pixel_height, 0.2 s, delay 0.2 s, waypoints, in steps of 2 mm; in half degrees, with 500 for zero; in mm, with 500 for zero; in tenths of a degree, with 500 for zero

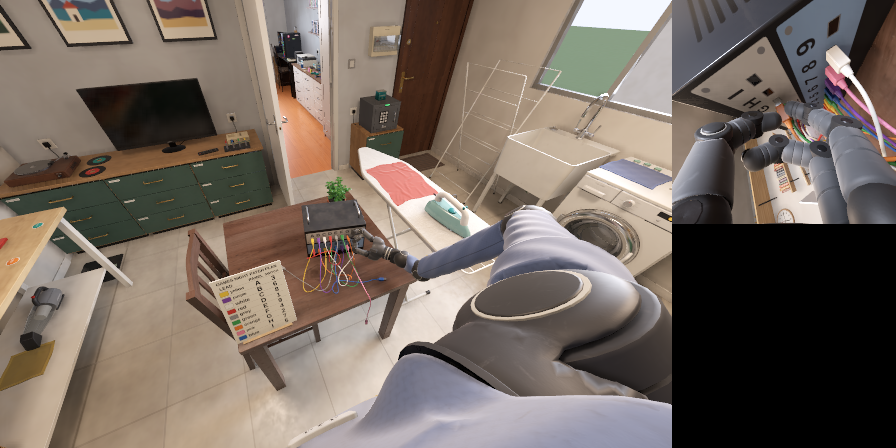R 64 843 779, -86 4 50, -26 82 -52, 0, tips 0 -14 168, 15 10 175, -15 -25 119. Base. Camera 1738, 0 69 72, 100 0 0

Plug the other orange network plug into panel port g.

R349238448500502496500t500508496i500486494m500500500 B500500500
